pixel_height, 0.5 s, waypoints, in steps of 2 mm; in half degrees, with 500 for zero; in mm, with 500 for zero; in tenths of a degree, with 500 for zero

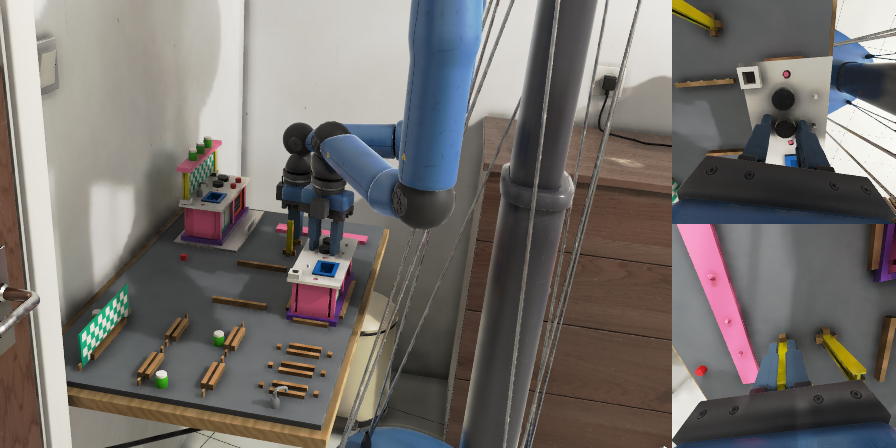R -45 732 1618, 0 100 0, -18 0 -98, 12. L 22 662 1400, 0 100 0, 90 0 -43, 36. Base. Camera 1536, 3 40 92, 100 -7 0

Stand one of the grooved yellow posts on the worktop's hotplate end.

R298209433500500500489 L323234455501505498486 B500500500
